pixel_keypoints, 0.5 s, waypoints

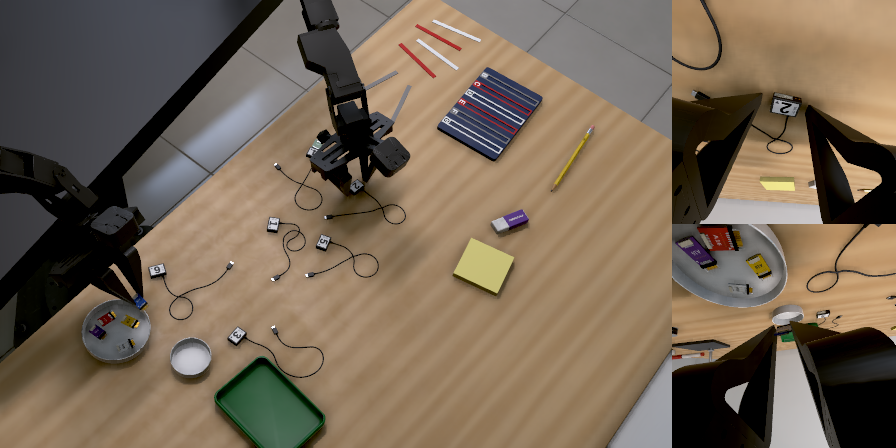R -291 102 1346, 49 79 38, 58 -62 53, 14. L 34 -66 1554, 10 66 74, 73 -56 40, 42. Camera 1279, 7 -54 -84

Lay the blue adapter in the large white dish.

R215557489259662491271645488 L512343490533412490505440490
